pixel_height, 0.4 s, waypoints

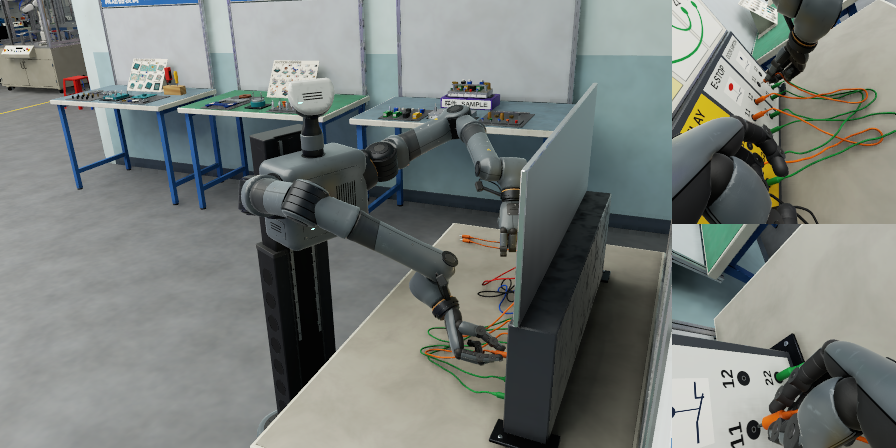R 300 795 1129, 90 18 -40, -40 71 -58, 0, tips 16 37 123, 24 58 126, 6 45 123, -14 43 56. L 408 731 1485, 0 100 0, 17 0 99, 14, tips 18 -25 107, 26 -67 109, 6 -44 75, -13 -40 67. Base. Camera 921, -2 39 92, 100 6 0

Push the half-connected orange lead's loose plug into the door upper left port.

R507353125499500499500t504527488i498480492m500490494r500499500 L505251190500501500499t500500500i500499500m500500500r500500500 B500500500
